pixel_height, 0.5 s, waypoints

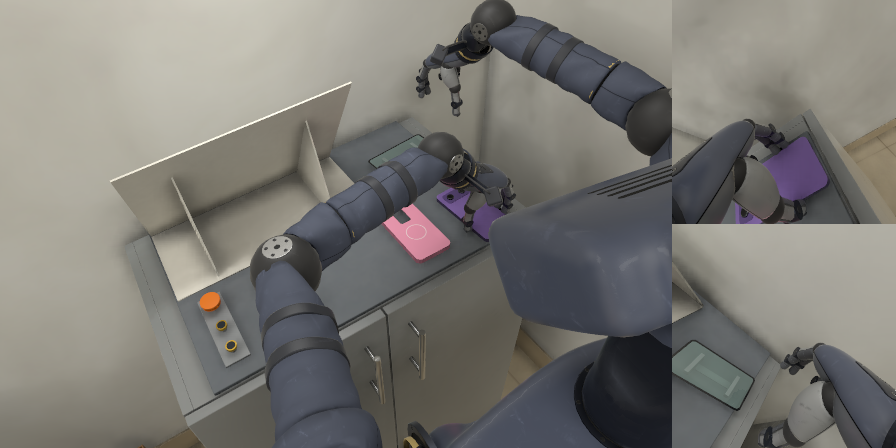R 143 609 907, 0 100 1, -56 -1 83, 81, tips 15 -1 125, 24 94 126, 6 95 125, -10 40 66, -21 39 60. L 199 716 671, 1 100 1, -85 1 -53, 67, tips 15 -5 124, 24 -87 126, 6 -87 125, -10 -40 59, -21 -40 53. Base. Camera 739, -9 72 69, 99 12 0

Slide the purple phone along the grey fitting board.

R439099131500500500499t500500499i500500500m500500500r500500500l500500500 L505234023499506500485t502493500i500503500m500504500r500499499l501500500 B500500500
